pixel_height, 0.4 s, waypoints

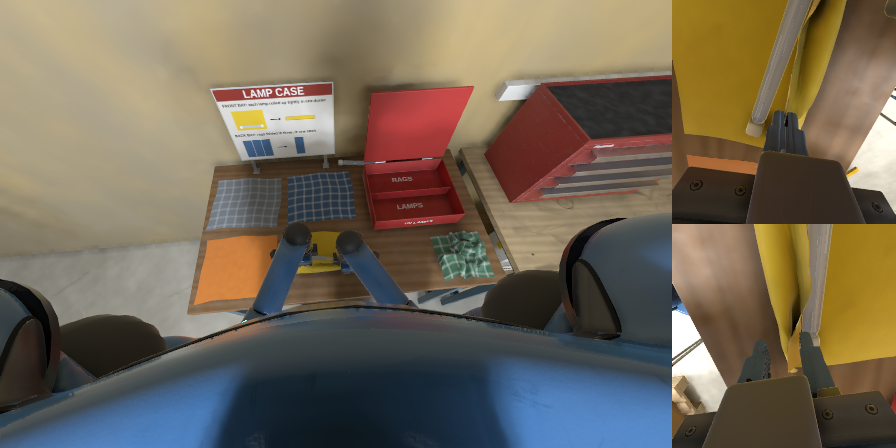R 36 813 241, 0 100 0, -10 0 100, 34. L -106 795 258, 0 100 0, 10 0 -99, 2. Base. Head -6 63. Camera 859, 0 89 46, 100 0 0

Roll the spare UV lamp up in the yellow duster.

R345263055500500500504 L305257075500500500498 B500500500
